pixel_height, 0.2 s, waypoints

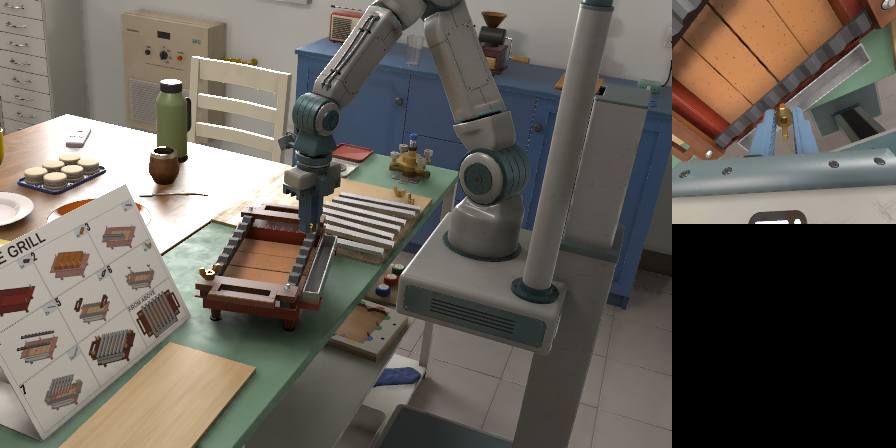R -4 628 1323, 1 100 1, 69 -1 72, 18. Base. Camera 802, 3 43 90, 100 -7 0

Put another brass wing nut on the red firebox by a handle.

R297246170499463501483 B500500500
